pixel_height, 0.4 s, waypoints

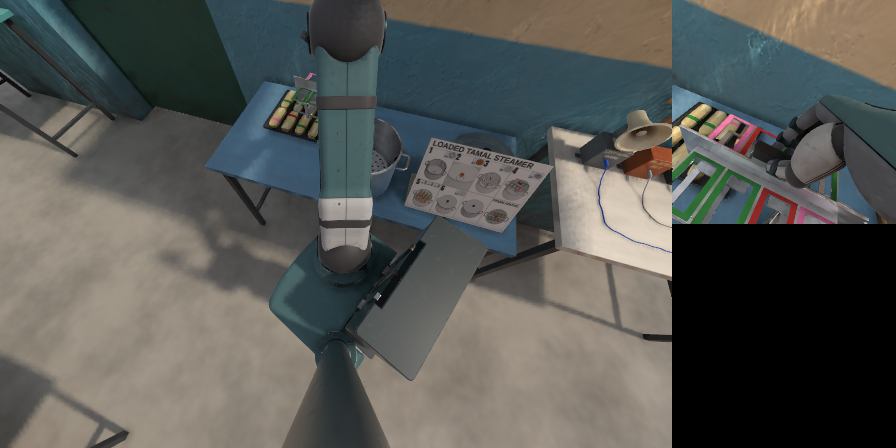R -28 504 801, -33 93 16, 42 -1 91, 7, tips 15 33 124, 21 55 125, 3 56 125. Base. Head -51 66. Camera 890, 0 91 41, 100 0 0

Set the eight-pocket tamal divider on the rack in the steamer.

R327073387500500500493t502515495i499490496m500495497 B384498523
